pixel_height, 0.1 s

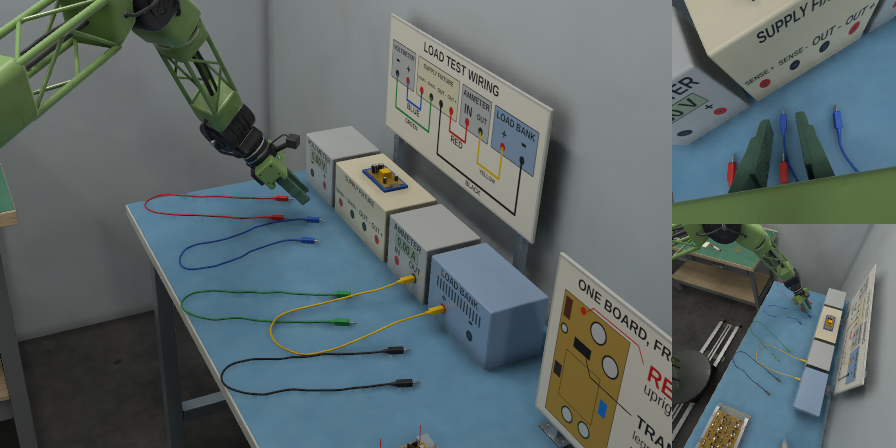R -47 948 1752, 67 74 7, 10 1 -100, 30. Base. Camera 1015, 1 50 87, 100 -2 0

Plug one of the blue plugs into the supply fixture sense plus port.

R298197060499513500500 B500500500
